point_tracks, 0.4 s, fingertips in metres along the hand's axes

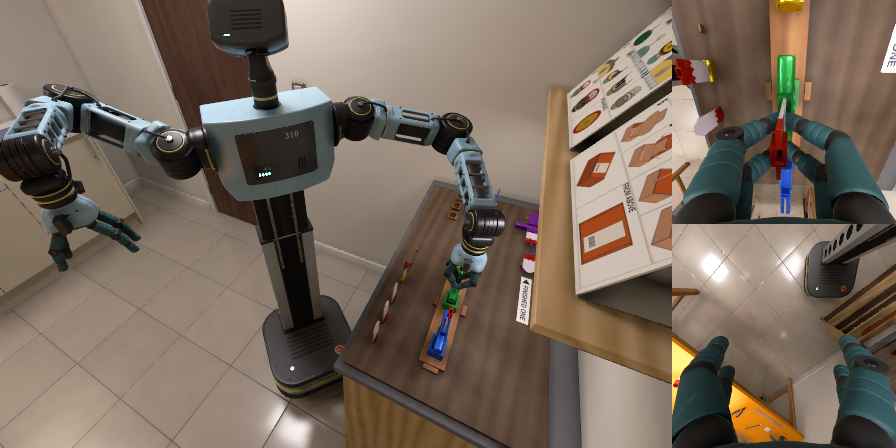R -502 56 653, 4 75 66, 93 -27 25, 112, tips 19 -66 131, 19 66 131, -19 66 131, -19 -66 131. L 343 158 863, 0 73 68, 88 33 -35, 0, tips 19 5 128, 19 -6 130, -19 -4 130, -19 4 130. Base. Camera 1725, -3 -75 -66
0: (63.6, 204.8, 0.574)
1: (63.0, 258.6, 0.637)
2: (132.7, 240.5, 0.670)
3 thumb: (0.019, -0.066, 0.131)
4 index: (0.019, 0.066, 0.131)
5 middle: (-0.019, 0.066, 0.131)
6 ring: (-0.019, -0.066, 0.131)
10: (470.4, 250.5, 0.781)
11: (461.1, 280.7, 0.859)
12: (453.8, 277.9, 0.866)
13 thumb: (0.019, 0.005, 0.128)
14 index: (0.019, -0.006, 0.130)
15 middle: (-0.019, -0.004, 0.130)
16 ring: (-0.019, 0.004, 0.130)
base: (0.000, 0.000, 0.000)

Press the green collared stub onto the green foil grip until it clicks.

0: (64.8, 205.2, 0.572)
1: (63.9, 259.1, 0.634)
2: (133.9, 241.0, 0.668)
10: (471.8, 251.1, 0.782)
11: (462.0, 281.4, 0.859)
12: (454.6, 278.5, 0.866)
13 thumb: (0.019, -0.023, 0.108)
14 index: (0.019, 0.037, 0.088)
15 middle: (-0.019, 0.038, 0.087)
16 ring: (-0.019, -0.038, 0.087)
